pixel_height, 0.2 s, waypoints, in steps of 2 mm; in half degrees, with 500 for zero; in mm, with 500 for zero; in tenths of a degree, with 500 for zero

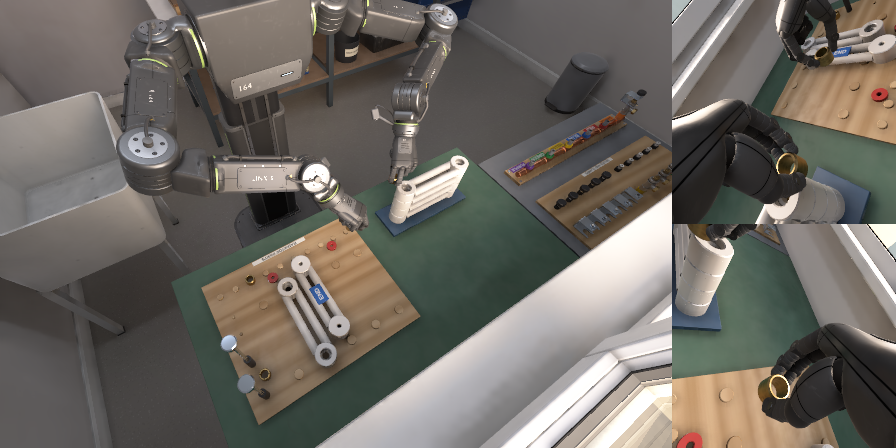R 55 690 446, 0 100 0, 97 0 -24, 19, tips 13 22 104, 20 53 105, 5 53 105, -9 36 47, -18 35 43. L 170 661 581, -1 100 0, 3 1 100, 18, tips 13 -22 104, 20 -51 105, 4 -54 105, -8 -35 47, -18 -35 43. Base. Camera 1642, 2 84 54, 100 -2 0

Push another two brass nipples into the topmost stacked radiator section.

R369207484501492499485t501515496i499491497m499494497r500500500l500500500 L414167493501485499485t500485496i499507498m500509497r500501500l500500500 B500500500
